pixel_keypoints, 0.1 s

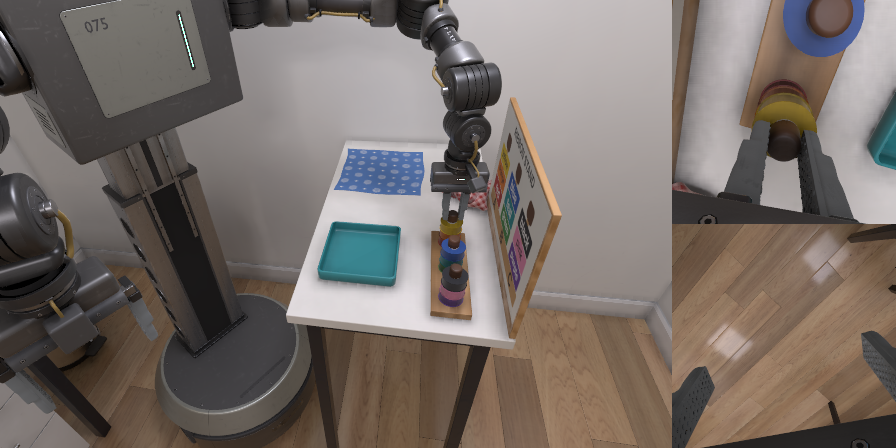R -275 161 466, 6 77 63, 68 -49 54, 110. L 262 -23 895, 6 77 63, -99 -2 13, 23. Base. Camera 1451, -6 -77 -63

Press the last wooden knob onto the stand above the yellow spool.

R212603499 L622414499611484498620483501 B500500500
